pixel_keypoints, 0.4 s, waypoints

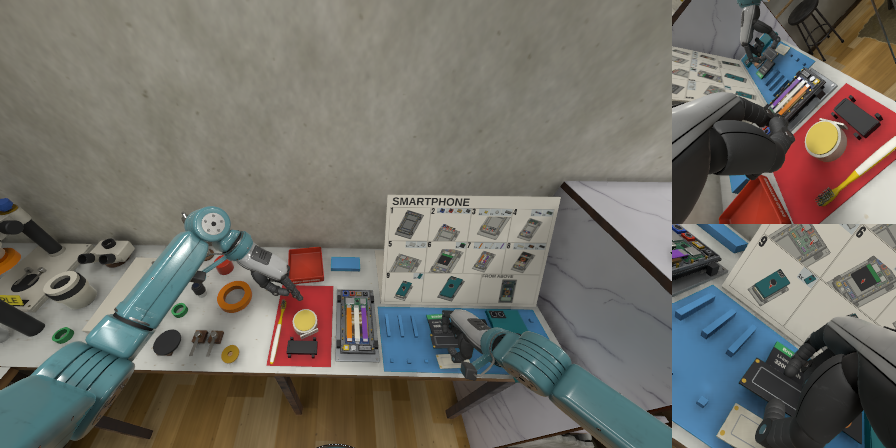R 263 278 603, -16 71 69, -1 -70 71, 18, tips 17 24 107, 17 68 108, 6 45 62. L -142 157 606, 0 71 70, -100 -6 6, 0, tips 33 -78 95, 28 -106 124, 5 -40 64. Base. Camera 646, 0 -72 -70

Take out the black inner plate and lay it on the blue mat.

R682671467650710480645695462t500507497i501493497m500500500 L430550500436596500444597500t499499499i500496497m500500500 B500500500
